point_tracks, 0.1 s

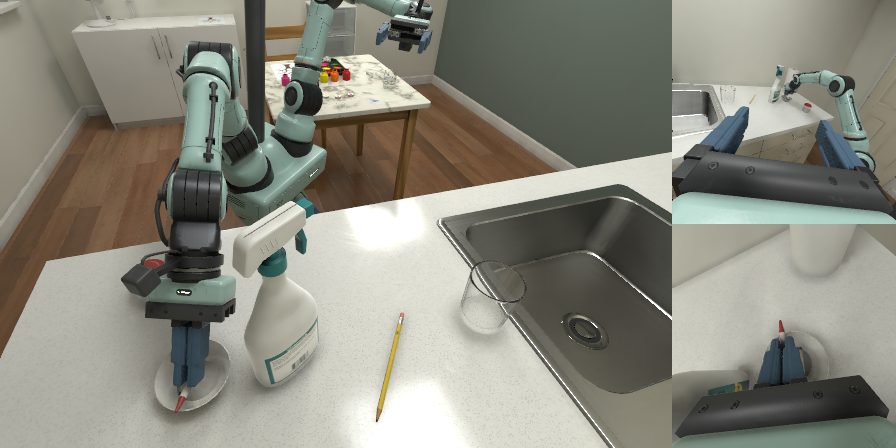R -187 189 429, -5 100 0, -100 -5 4, 7. L 156 -441 816, -36 66 -66, -93 -30 20, 94. Camera 487, 1 -75 -66
0: (193.2, 277.6, 0.429)
1: (198.7, 372.3, 0.429)
2: (178.3, 370.9, 0.430)
10: (409.8, 26.8, 0.895)
11: (376.8, 36.3, 0.828)
12: (422.5, 45.3, 0.804)

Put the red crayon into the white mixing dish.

0: (202.4, 285.2, 0.458)
1: (201.1, 378.3, 0.442)
2: (186.1, 377.5, 0.443)
10: (409.8, 26.7, 0.895)
11: (376.8, 36.3, 0.828)
12: (422.5, 45.2, 0.804)
